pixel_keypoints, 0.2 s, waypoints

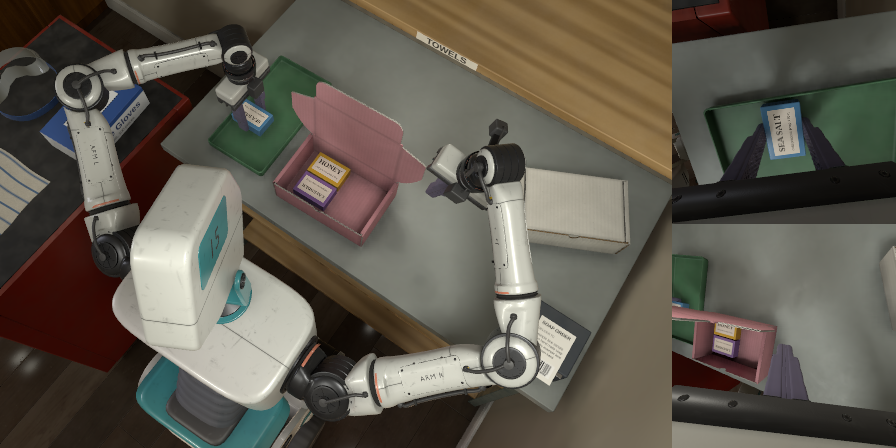R 196 -68 1137, -23 9 97, 81 57 14, 0. L -202 -261 1372, 0 37 93, 57 -77 30, 56. Base. Camera 1204, 0 -37 -93

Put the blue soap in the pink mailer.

R623433499592442499601454500 L409292435429326438405350443 B500500500
